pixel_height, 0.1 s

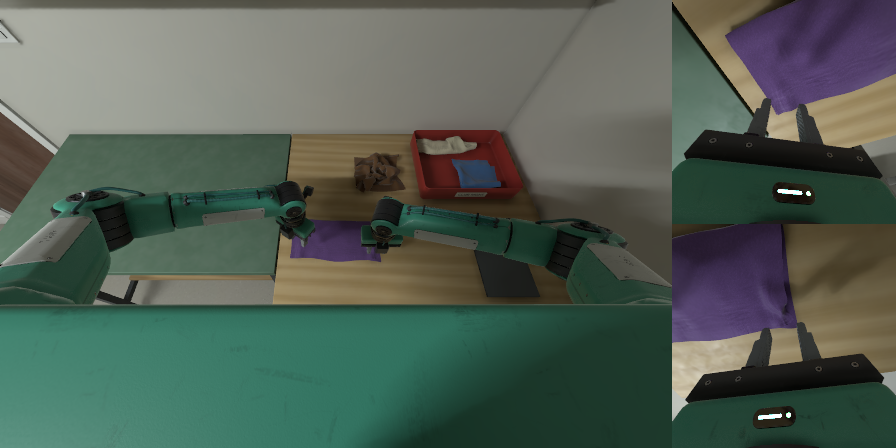R 127 756 342, 0 100 3, 100 0 -1, 36. L -118 749 375, -1 100 -3, 81 -1 -58, 37. Base. Head 0 60. Camera 815, 0 87 50, 100 0 0

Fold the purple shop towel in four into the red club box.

R375248063501500500500 L298234073499516499500 B500500500 E500500
